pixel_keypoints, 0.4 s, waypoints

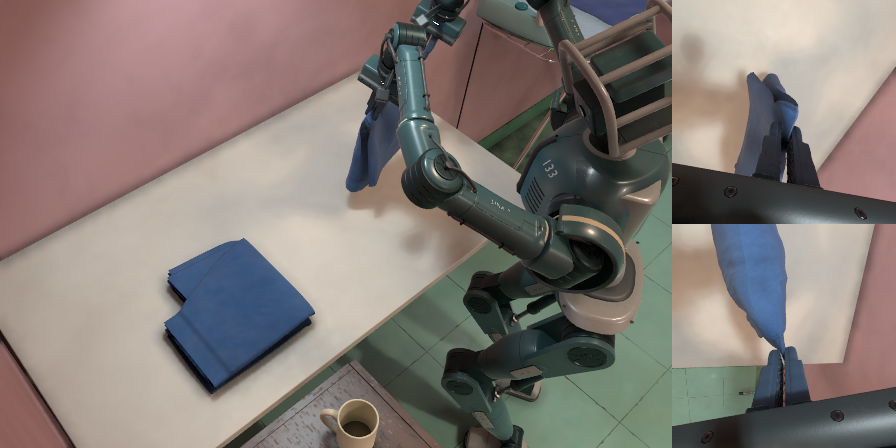R 204 -402 1583, -26 52 81, -83 -55 8, 5. L 81 -242 1453, -26 52 81, -82 -56 10, 8. Base. Camera 2107, 3 -64 -77

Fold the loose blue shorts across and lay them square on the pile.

R605185500591249500580239500 L554273500532327499541335500 B505506509
